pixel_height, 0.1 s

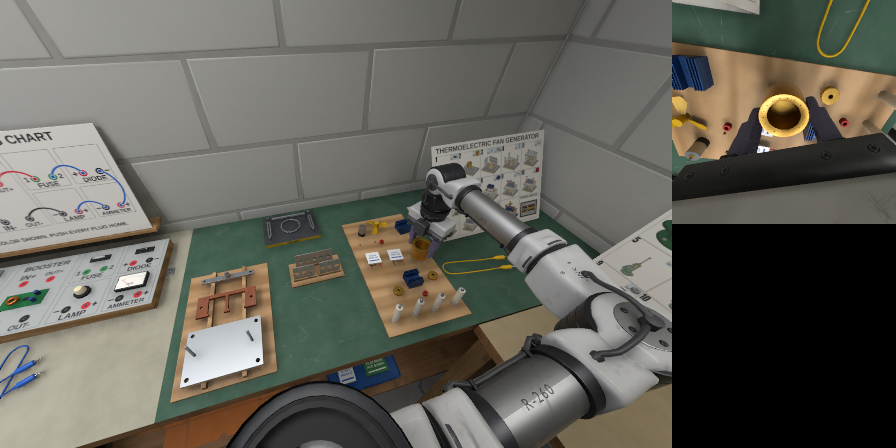R 243 530 465, 0 100 0, 60 0 -80, 54. Base. Camera 591, 0 69 72, 100 0 0

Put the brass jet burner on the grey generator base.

R411236089500508500491
